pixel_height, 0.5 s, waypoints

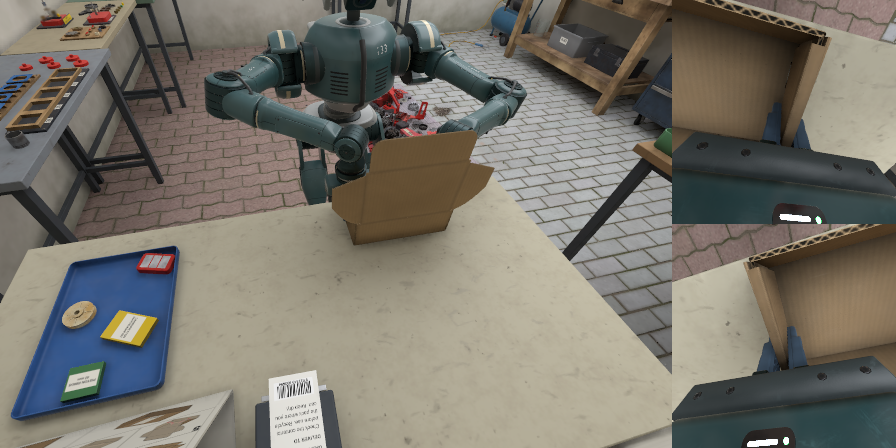R 37 581 574, 1 100 0, 98 -1 21, 11. L 266 595 624, 0 100 -1, 98 0 21, 9. Base. Camera 618, 1 73 68, 100 -1 0

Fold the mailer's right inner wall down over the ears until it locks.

R347214035500500501496 L432206017501500500513 B500500500
